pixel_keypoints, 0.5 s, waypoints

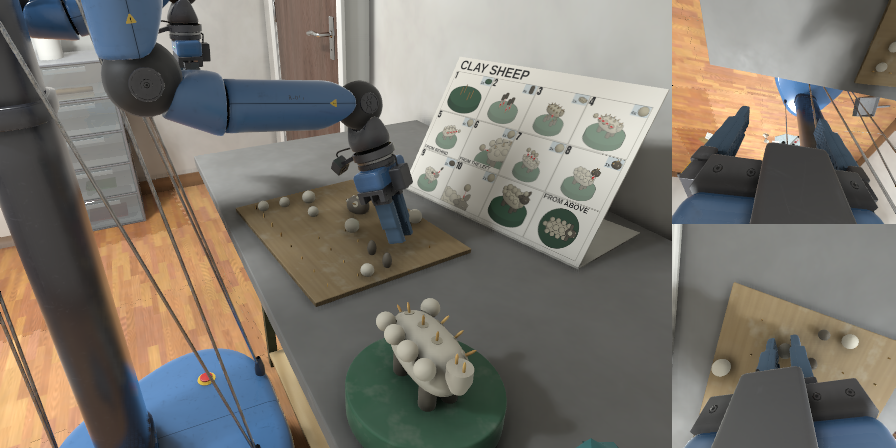R 108 14 846, 32 91 27, -53 41 -74, 20. L -317 -276 1088, -3 89 45, 39 42 -82, 94. Base. Camera 454, -4 -88 -47

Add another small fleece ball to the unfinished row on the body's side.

R612412306602544260597542270 L350225500
